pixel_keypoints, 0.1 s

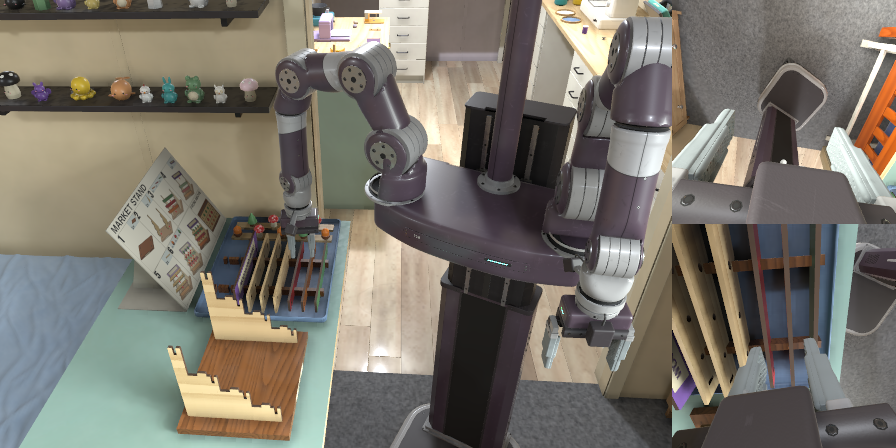R -89 72 1498, 4 82 58, 100 -5 0, 40. L 403 222 934, 4 81 59, -100 -2 9, 94. Base. Camera 1054, -4 -81 -59

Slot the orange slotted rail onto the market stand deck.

R466480509459535511480536508 L758621500 B500500500
